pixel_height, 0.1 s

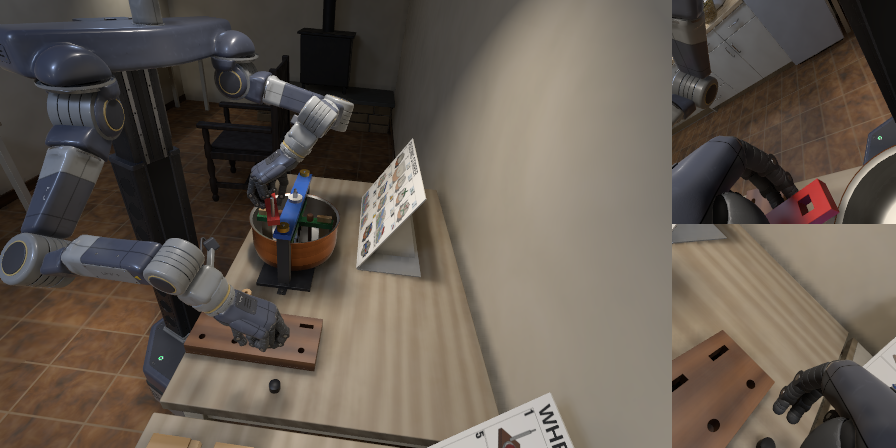R -113 581 421, -1 100 1, 100 1 8, 44, tips 15 17 124, 24 76 125, 6 76 125, -10 40 66, -22 39 59. L -134 451 724, 2 100 -3, 96 -1 27, 23, tips 15 -26 125, 24 -64 126, 6 -64 125, -10 -43 56, -22 -42 51. Base. Camera 696, 4 57 82, 100 -7 0

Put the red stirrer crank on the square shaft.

R268361080499500499501t500499500m500501500r500500500l501500499 L279189254501518500485t501485496i499508498m500507498r500500500l500500500 B500500500
